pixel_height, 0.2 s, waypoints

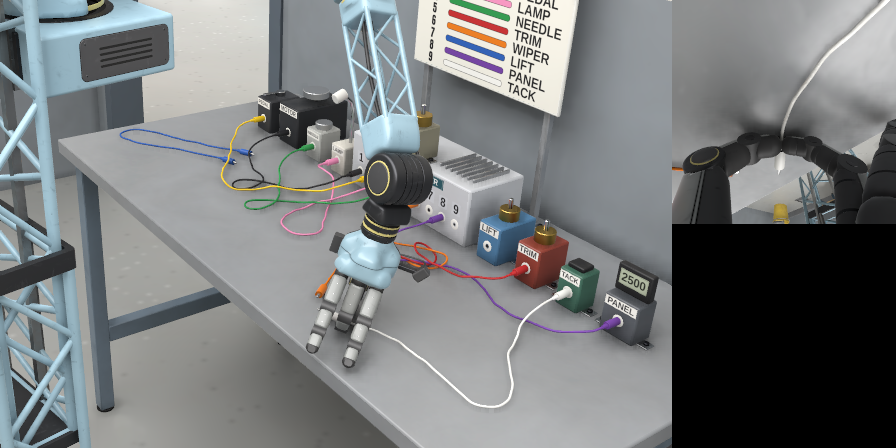R 51 863 1337, -27 96 -3, -20 -8 -98, 0, tips 0 -15 155, 30 126 155, 0 7 157, -30 126 155. Camera 866, 2 45 89, 100 -4 0

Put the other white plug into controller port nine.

R342322005500500500518t500492504i500499501m500517503r500499501
